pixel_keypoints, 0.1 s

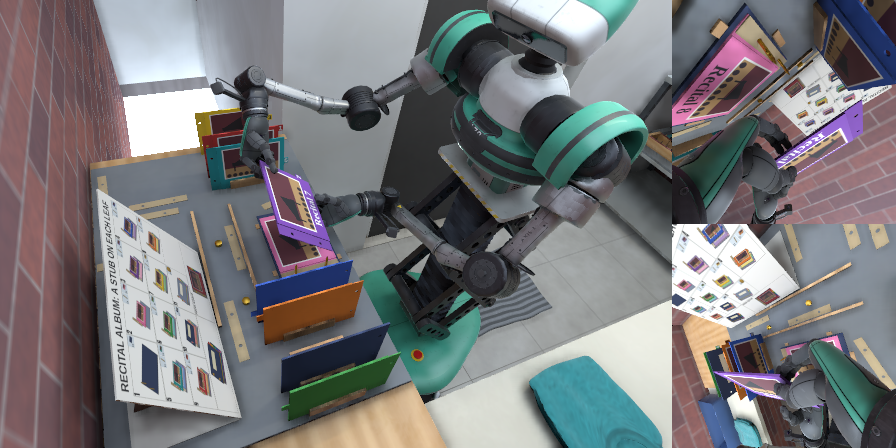R -146 -118 937, 61 72 -33, -55 68 48, 0, tips 16 38 124, 25 51 125, 7 53 125, -10 43 56, -22 42 51. L -55 -48 973, -61 -33 -72, 73 -58 -35, 26, tips 15 -27 124, 24 -67 126, 6 -68 125, -10 -40 66, -21 -39 59. Base. Camera 868, 11 -66 -74

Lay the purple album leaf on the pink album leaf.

R406369500437416500432426500t504525490i495487494m499489495r500500500l500500500 L506493500482460501470476499t500497500i500504500m500503500r500500500l500500500 B500500500
